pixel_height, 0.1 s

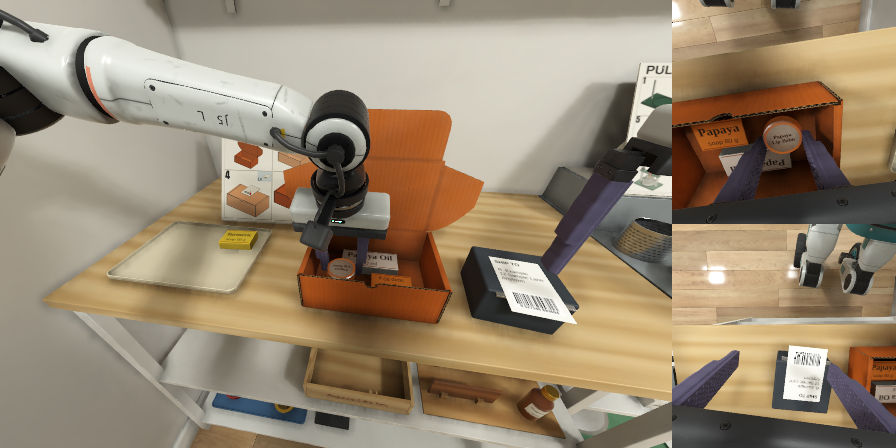R 330 189 178, 0 100 0, -95 0 30, 128. L 11 300 304, 3 96 27, -99 0 14, 53. Base. Head 17 34. Camera 351, 0 57 82, 100 0 0

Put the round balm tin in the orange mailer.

R627272162 L341273024500500500490 B500500500
